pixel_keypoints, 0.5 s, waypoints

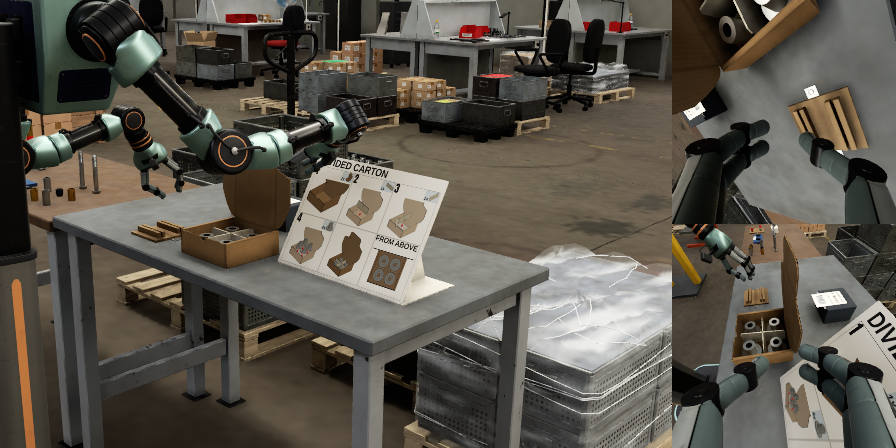R -87 -139 2170, -51 41 75, 77 -16 61, 29, tips 0 -24 145, 12 23 147, -12 23 147. L -455 -94 2425, 36 76 54, -88 47 -8, 29, tips 0 24 145, 12 -23 147, -12 -23 147. Base. Camera 1548, 1 -96 -28

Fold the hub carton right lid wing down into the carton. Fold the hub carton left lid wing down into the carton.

R488379500454416499473412501t500499501i500500500m500500500 L313395500325455500343440500t500500500i500500500m500500500 B512479563
